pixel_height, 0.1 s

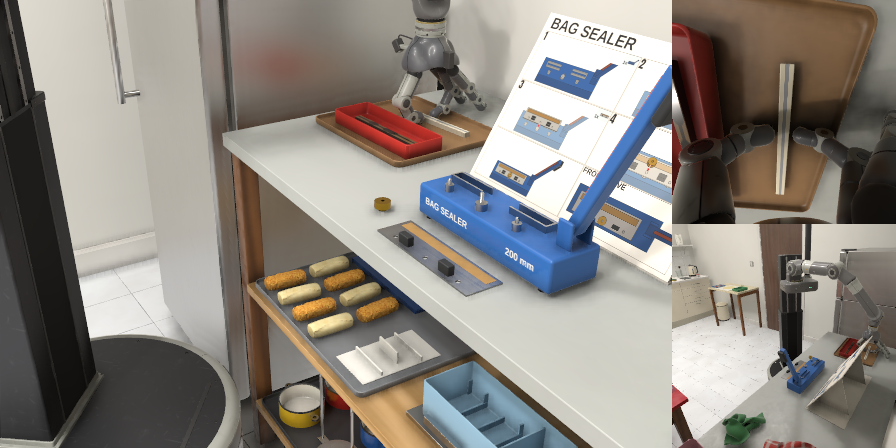R 179 539 1523, 0 100 0, 81 0 58, 21, tips 0 -24 158, 30 125 157, 0 21 160, -30 125 156. Base. Camera 547, -1 46 89, 100 1 0

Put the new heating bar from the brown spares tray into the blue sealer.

R426119007500500500491t500505500i500500500m500495500r500501500 B500500500
